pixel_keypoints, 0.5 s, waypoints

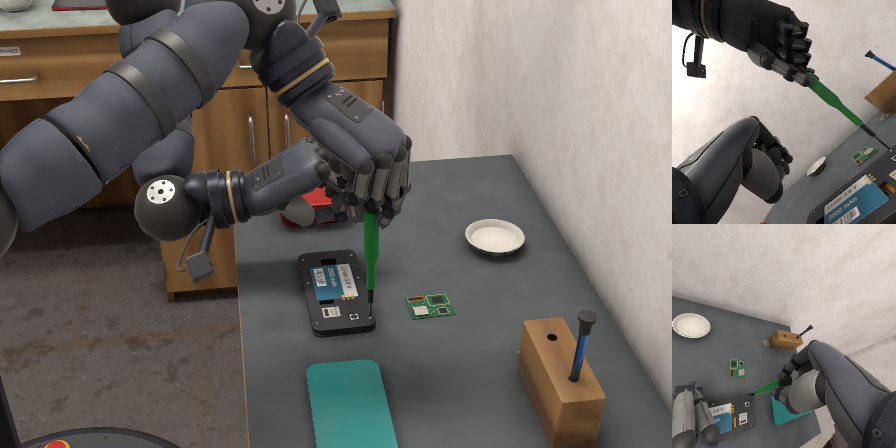R 34 -10 854, 3 85 52, 89 22 -41, 2, tips 17 35 124, 17 59 125, 6 45 63, -10 43 56, -22 42 50. L 36 -20 985, 85 30 43, -50 68 53, 0, tips 21 -44 80, 18 -48 125, 6 -43 74, -10 -40 67, -22 -39 60. Base. Camera 1489, -1 -83 -56

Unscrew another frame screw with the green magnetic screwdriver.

R532311499526479498542484500t503526489i504475488m500500500r500499500l500500500 L437420500t500500499i500500500m500500500r500500500l500500500 B500500500
